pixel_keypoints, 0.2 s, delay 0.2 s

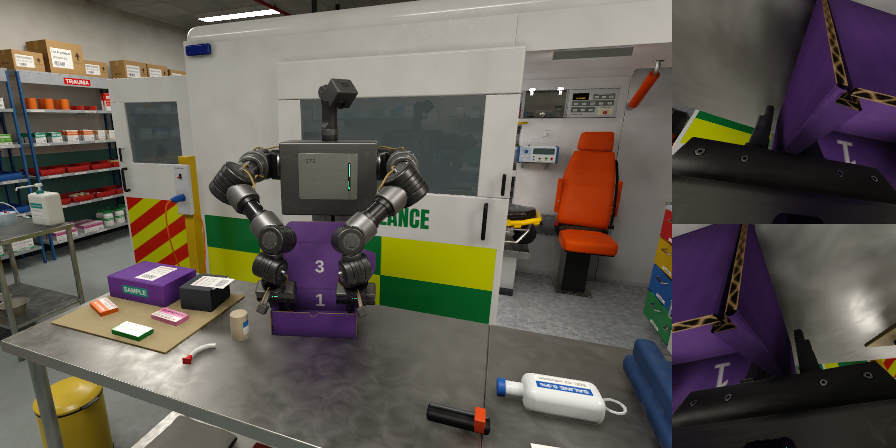R -167 260 1197, 5 69 72, -100 -1 7, 29. L 61 264 1180, 5 70 71, -100 -1 8, 28. Base. Camera 586, -1 -97 -26

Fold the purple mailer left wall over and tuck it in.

R433565445448603449431602449 L518573454511611458527611458 B500500500
